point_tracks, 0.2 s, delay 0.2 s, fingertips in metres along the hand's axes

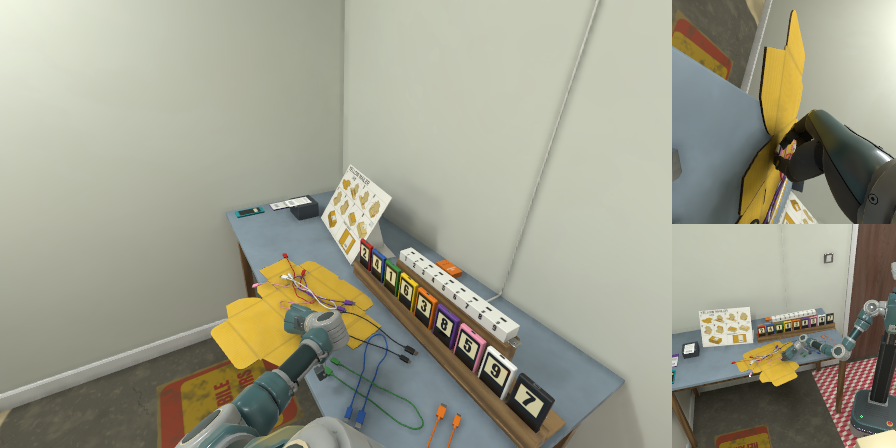R -94 290 906, 11 19 98, -99 -7 12, 3, tips 15 34 123, 16 60 124, 7 45 62, -10 43 56, -22 42 51. Base. Head -84 28. Camera 1499, 0 -88 -47
0: (293.1, 326.9, 0.789)
1: (306.8, 321.5, 0.905)
2: (299.2, 320.7, 0.908)
3 thumb: (0.015, 0.034, 0.123)
4 index: (0.016, 0.060, 0.124)
5 middle: (0.007, 0.045, 0.062)
6 ring: (-0.010, 0.043, 0.056)
7 little: (-0.022, 0.042, 0.051)
base: (0.000, 0.000, 0.000)
head: (-1.465, 0.488)

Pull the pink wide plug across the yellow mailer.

0: (293.2, 327.4, 0.790)
1: (306.4, 321.9, 0.906)
2: (299.8, 321.2, 0.908)
3 thumb: (0.015, 0.036, 0.122)
4 index: (0.017, 0.057, 0.123)
5 middle: (0.006, 0.045, 0.063)
head: (-1.463, 0.489)
